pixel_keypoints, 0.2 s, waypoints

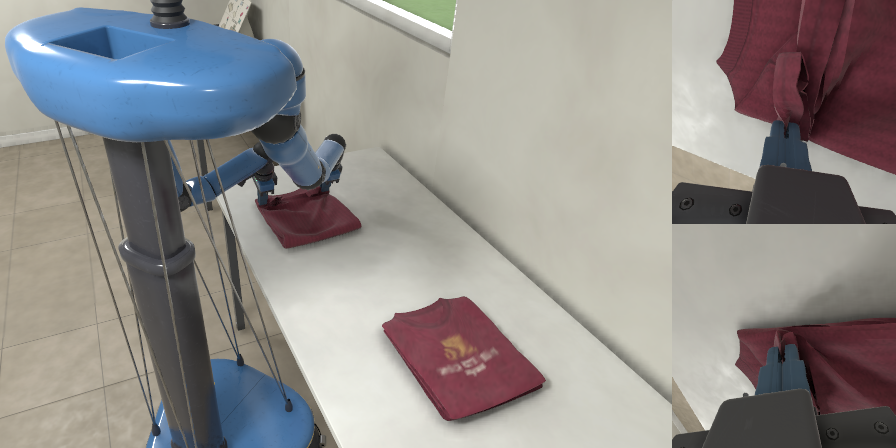R -42 -136 1973, -17 57 80, 37 79 -49, 5. L -259 -83 1886, -13 65 75, 39 73 -56, 3. Base. Camera 1050, 2 -83 -56

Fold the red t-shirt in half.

R493410500486436503490450497 L427426501428470496424456504 B500500500
